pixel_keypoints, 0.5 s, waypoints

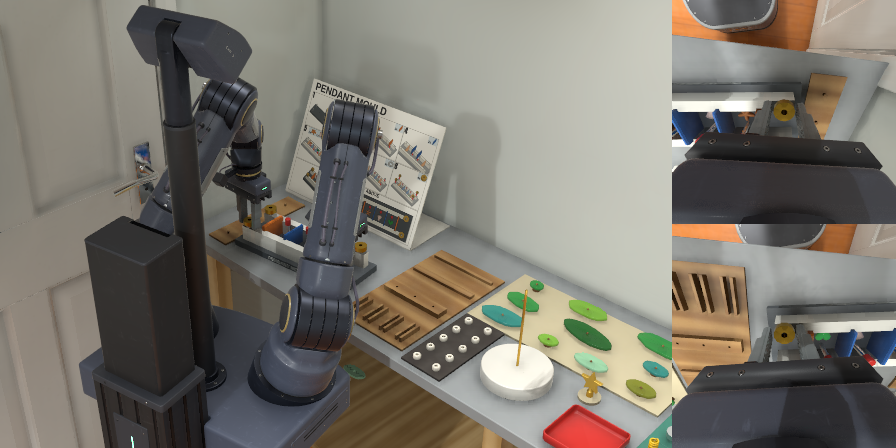R 10 75 2127, 0 86 52, -81 -30 50, 34. L -202 -9 2272, 0 86 51, -72 -36 59, 34. Camera 1236, 0 -85 -52

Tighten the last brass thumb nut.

R503479500512552504494547496 L411425500406490496420496504
